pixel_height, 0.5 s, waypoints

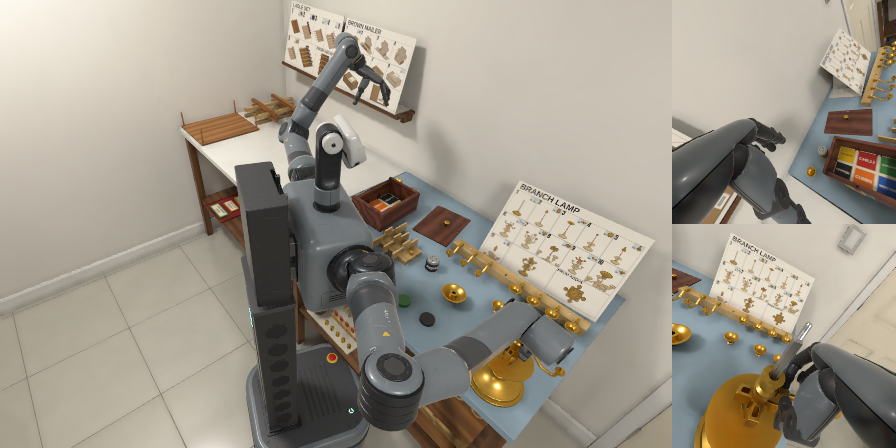R 503 796 510, -7 98 16, 88 -1 48, 0, tips 17 35 107, 25 55 109, 6 44 64, -13 42 57. L 158 542 1393, 1 100 0, -99 1 -13, 96, tips 17 13 122, 29 -106 123, 6 -107 125, -18 -107 121. Base. Camera 966, 3 63 77, 100 -5 0

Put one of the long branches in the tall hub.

R526354159501500499500t504518490i499482487m500500500r500499500 L370101424500500500500 B500500500
